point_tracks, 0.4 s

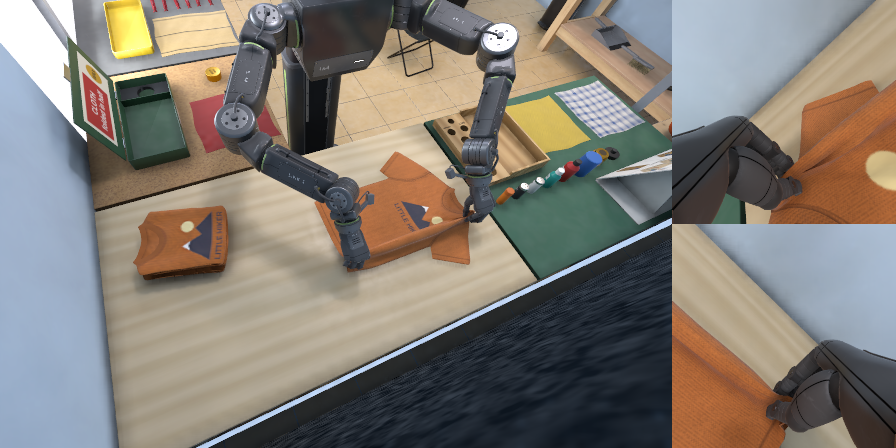R 55 95 834, -7 50 86, 42 80 -43, 0, tips 13 29 105, 18 41 105, 4 42 106, -10 39 103, -23 40 92. L 389 -19 929, -7 50 86, -42 -80 43, 1, tips 13 -29 104, 18 -43 106, 6 -43 105, -11 -38 103, -23 -40 92. Base. Camera 819, 8 -47 -88
0: (362.1, 238.2, 0.731)
1: (353.9, 255.8, 0.839)
2: (357.3, 262.2, 0.830)
3: (0.013, 0.029, 0.105)
4: (0.018, 0.041, 0.105)
5: (0.004, 0.042, 0.106)
6: (-0.010, 0.039, 0.103)
7: (-0.023, 0.040, 0.092)
10: (486.8, 192.9, 0.825)
11: (464.8, 213.7, 0.934)
12: (469.0, 219.3, 0.925)
13: (0.013, -0.029, 0.104)
14: (0.018, -0.043, 0.106)
15: (0.006, -0.043, 0.105)
16: (-0.011, -0.038, 0.103)
17: (-0.023, -0.040, 0.092)
base: (0.000, 0.000, 0.000)

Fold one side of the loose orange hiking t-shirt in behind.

0: (365.3, 229.4, 0.689)
1: (356.9, 250.3, 0.796)
2: (360.5, 257.0, 0.786)
3: (0.017, 0.064, 0.086)
4: (0.015, 0.021, 0.094)
5: (0.004, 0.031, 0.100)
7: (-0.023, 0.041, 0.092)
10: (496.5, 182.6, 0.784)
11: (473.4, 206.8, 0.891)
12: (477.8, 212.2, 0.881)
13: (0.017, -0.063, 0.086)
14: (0.015, -0.023, 0.096)
15: (0.004, -0.032, 0.100)
16: (-0.010, -0.039, 0.103)
17: (-0.023, -0.041, 0.092)
